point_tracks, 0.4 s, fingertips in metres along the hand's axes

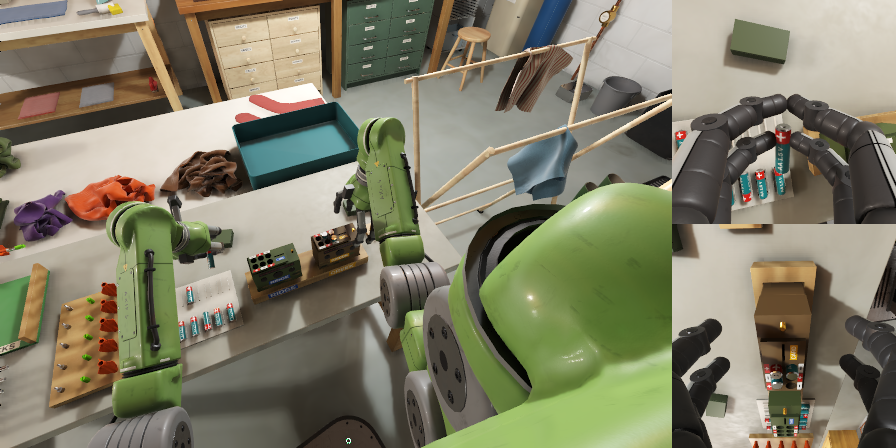R 43 0 799, -19 67 72, 40 72 -57, 100, tips 18 -58 147, 18 57 147, -18 58 146, -18 -58 146. L -304 51 738, 0 17 98, 97 -25 5, 0, tips 18 9 145, 18 -5 144, -18 -13 146, -18 12 146. Base. Camera 1623, 0 -62 -78
0: (363.7, 187.8, 0.713)
1: (342.1, 206.8, 0.833)
2: (362.3, 240.6, 0.765)
3 thumb: (0.018, -0.058, 0.147)
4 index: (0.018, 0.057, 0.147)
5 middle: (-0.018, 0.058, 0.146)
6 ring: (-0.018, -0.058, 0.146)
10: (181.7, 238.2, 0.619)
11: (210.3, 243.6, 0.738)
12: (201.9, 245.8, 0.737)
13 thumb: (0.018, 0.009, 0.145)
14 index: (0.018, -0.005, 0.144)
15 middle: (-0.018, -0.013, 0.146)
16 ring: (-0.018, 0.012, 0.146)
base: (0.000, 0.000, 0.000)

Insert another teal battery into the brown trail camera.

0: (364.5, 187.9, 0.715)
1: (342.6, 207.0, 0.835)
2: (362.9, 240.7, 0.767)
5 middle: (-0.018, 0.058, 0.147)
10: (216.1, 249.3, 0.592)
11: (246.6, 232.3, 0.706)
12: (238.3, 233.0, 0.709)
13 thumb: (0.018, 0.008, 0.144)
15 middle: (-0.018, -0.006, 0.143)
16 ring: (-0.018, 0.005, 0.144)
